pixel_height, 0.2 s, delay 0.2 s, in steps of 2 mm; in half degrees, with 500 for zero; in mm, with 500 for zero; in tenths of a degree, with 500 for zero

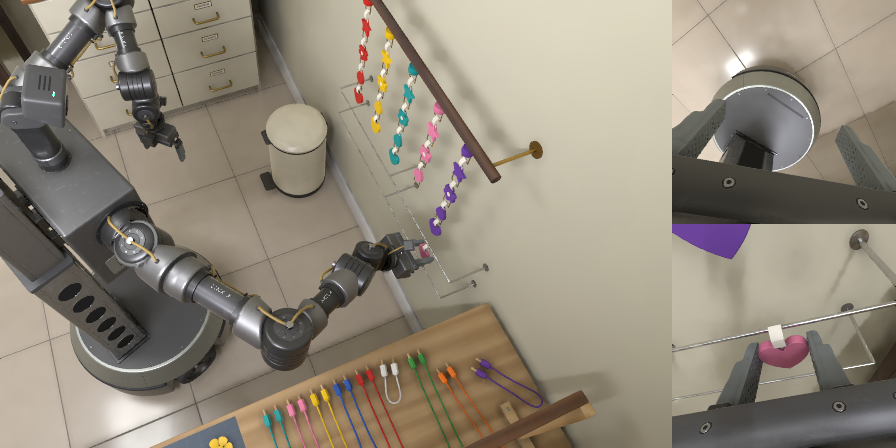R 287 1275 601, 81 47 35, 40 0 -92, 45. L -469 1340 956, 0 100 0, 93 0 -36, 110. Base. Camera 2085, 4 88 47, 100 -4 0

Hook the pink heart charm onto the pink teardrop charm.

R412244417500500500499 L164150373 B500500500
